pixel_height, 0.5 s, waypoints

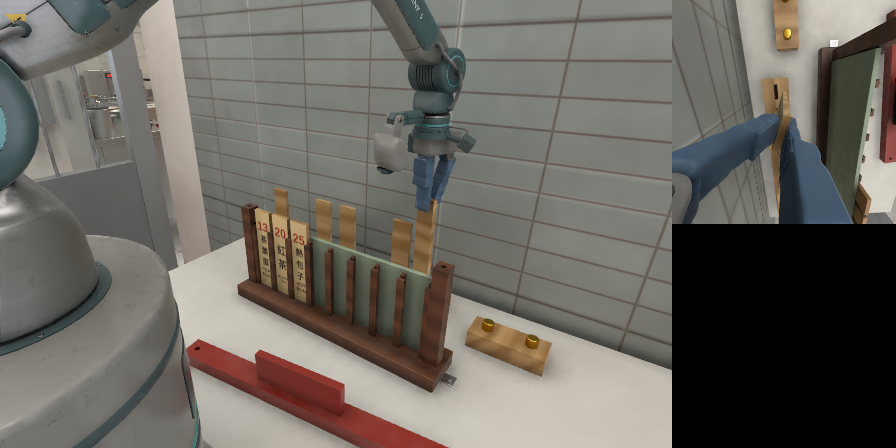R 177 277 729, 0 100 0, -84 0 -54, 8. Base. Camera 534, 0 40 92, 100 0 0

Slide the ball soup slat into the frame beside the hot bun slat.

R399180307500588501492 B500500500
